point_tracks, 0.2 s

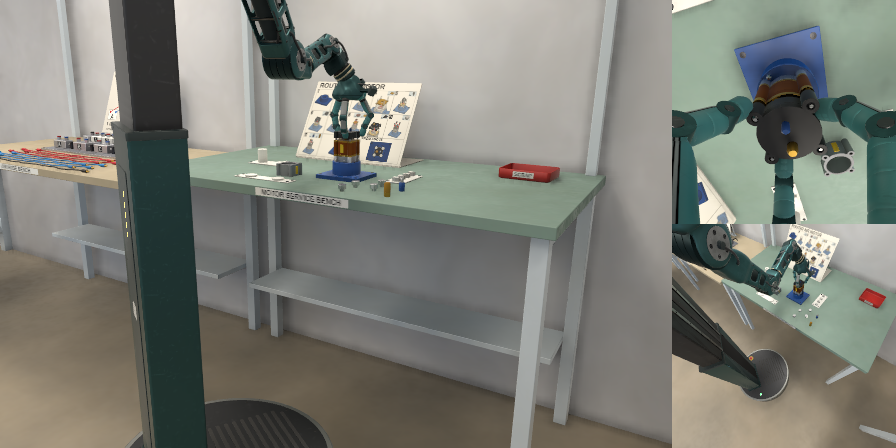R 38 -269 1668, 0 96 26, -97 6 -23, 58, tips 0 -39 152, 31 18 152, -32 18 152. Base. Camera 1166, 0 -96 -26
0: (348.3, 88.8, 1.636)
1: (360.8, 130.7, 1.677)
2: (334.9, 131.3, 1.659)
3: (0.000, -0.039, 0.152)
4: (0.031, 0.018, 0.152)
5: (-0.032, 0.018, 0.152)
base: (0.000, 0.000, 0.000)

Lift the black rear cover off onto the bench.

0: (348.3, 82.0, 1.631)
1: (358.4, 124.3, 1.670)
2: (337.3, 124.7, 1.655)
3: (0.000, -0.020, 0.147)
4: (0.016, 0.008, 0.146)
5: (-0.014, 0.006, 0.145)
